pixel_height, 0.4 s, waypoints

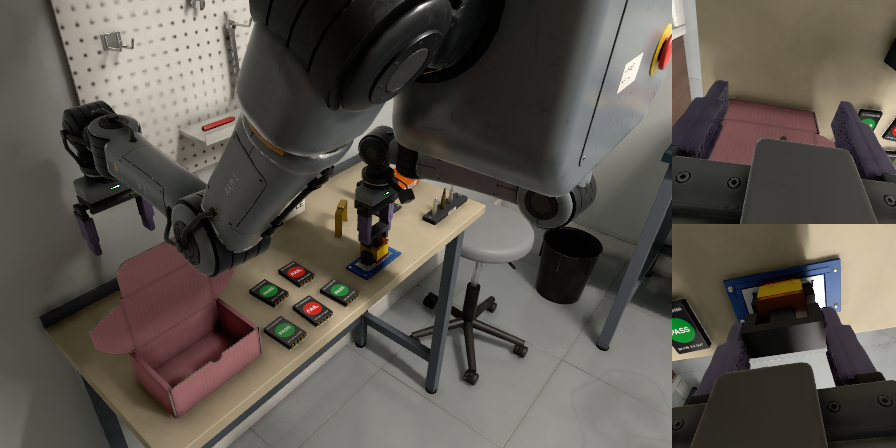R 89 645 948, 0 100 0, 66 0 75, 65. L -388 524 759, 0 100 0, 66 0 75, 94. Base. Camera 732, 0 55 83, 100 0 0

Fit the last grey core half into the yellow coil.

R374234075500500500490 L121233209
